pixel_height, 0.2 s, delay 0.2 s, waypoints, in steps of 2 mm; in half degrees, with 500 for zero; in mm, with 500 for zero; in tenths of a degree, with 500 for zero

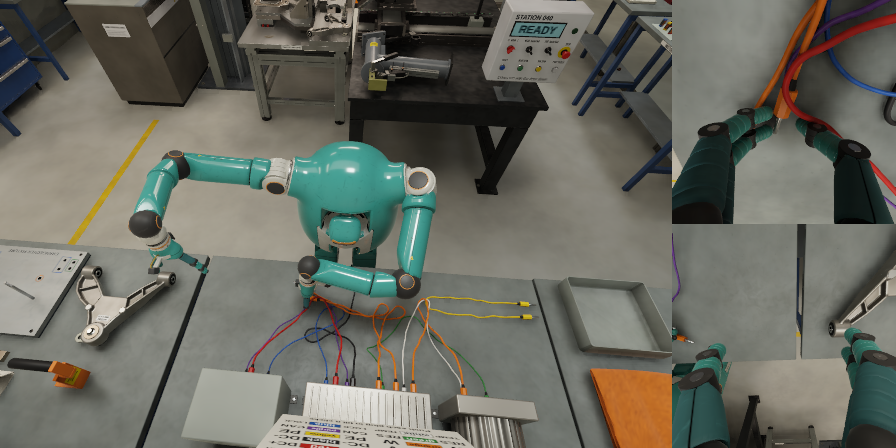R -487 896 495, -1 100 1, -100 -1 7, 126, tips 0 -75 146, 12 74 147, -12 74 147. L -112 1131 502, -11 99 1, -1 1 -100, 25, tips 0 22 146, 12 -20 147, -12 -20 146. Base. Camera 1972, 0 80 60, 100 0 0

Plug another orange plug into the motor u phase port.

R180267538t500500500i500500500m500500500 L306297420500501500499t500498499i500499500m500501500 B501500500
